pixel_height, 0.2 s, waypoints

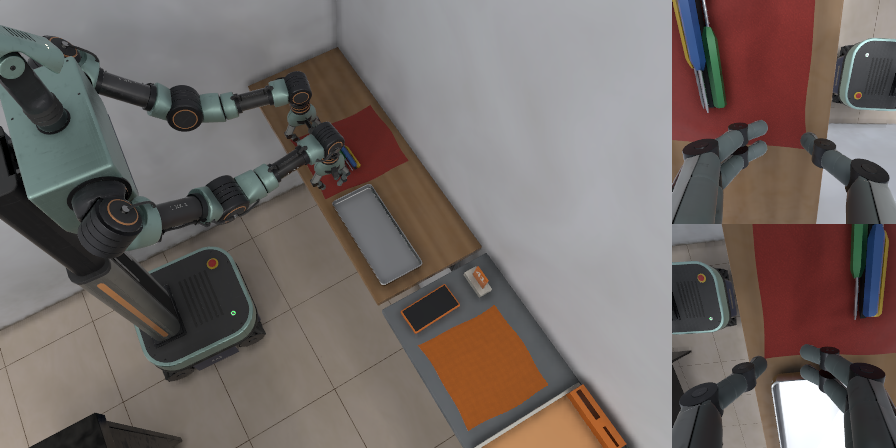R -54 1435 812, 0 100 0, 90 0 44, 34, tips 0 -26 146, 12 24 146, -12 24 146. L -138 1436 985, 1 100 0, -90 1 -44, 34, tips 0 26 145, 12 -25 146, -12 -25 146. Base. Camera 1493, -2 91 42, 100 3 0

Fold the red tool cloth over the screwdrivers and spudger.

R329182044t500500500i500500500m500500500 L303135043499500500501t500500500i500500500m500499500 B500500500
